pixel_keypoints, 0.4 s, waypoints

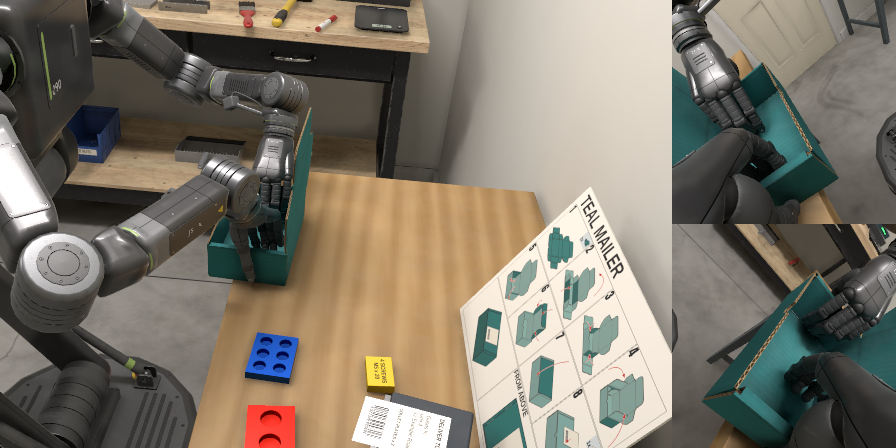R -143 67 1244, 11 89 45, 9 -46 89, 72, tips 15 10 125, 20 101 124, 4 93 126, -12 89 122, -27 90 109. L -143 -37 1395, -9 83 55, 11 -54 84, 21, tips 15 -33 123, 21 -69 125, 4 -69 125, -13 -70 121, -28 -67 109. Base. Camera 1637, 8 -82 -56

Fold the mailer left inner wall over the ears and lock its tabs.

R407472506413583504422550499t500495500i501489502m500501500r500500500l499500500 L429389502428466496426474508t502482493i500513496m501512496r500503500l500499500 B500500501
